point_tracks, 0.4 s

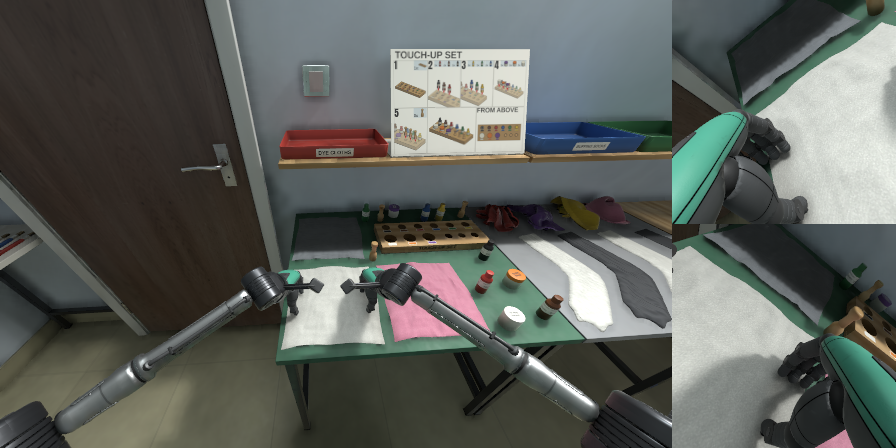R 86 209 632, -8 80 59, -11 -60 79, 50, tips 15 14 124, 21 79 125, 4 80 125, -12 80 122, -28 82 109. L -108 213 629, 10 79 60, -1 60 -80, 51, tips 15 -13 124, 21 -79 125, 4 -79 125, -12 -80 122, -27 -82 109. Base. Head 0 28. Camera 1298, 0 -81 -59
0: (373.4, 268.3, 0.561)
1: (368.4, 308.4, 0.605)
2: (363.1, 287.0, 0.660)
3: (0.015, 0.014, 0.124)
4: (0.021, 0.079, 0.125)
5: (0.004, 0.080, 0.125)
6: (-0.012, 0.080, 0.122)
7: (-0.028, 0.082, 0.109)
10: (286.7, 270.5, 0.557)
11: (294.5, 310.4, 0.601)
12: (298.2, 288.3, 0.657)
13: (0.015, -0.013, 0.124)
14: (0.021, -0.079, 0.125)
15: (0.004, -0.079, 0.125)
16: (-0.012, -0.080, 0.122)
17: (-0.027, -0.082, 0.109)
base: (0.000, 0.000, 0.000)
head: (0.002, 0.490)

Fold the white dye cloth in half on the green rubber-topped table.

0: (373.2, 269.5, 0.564)
1: (368.3, 309.3, 0.607)
2: (362.9, 287.9, 0.663)
10: (286.8, 271.5, 0.558)
11: (294.7, 311.0, 0.603)
12: (298.2, 289.4, 0.658)
13: (0.016, -0.016, 0.125)
15: (0.004, -0.080, 0.125)
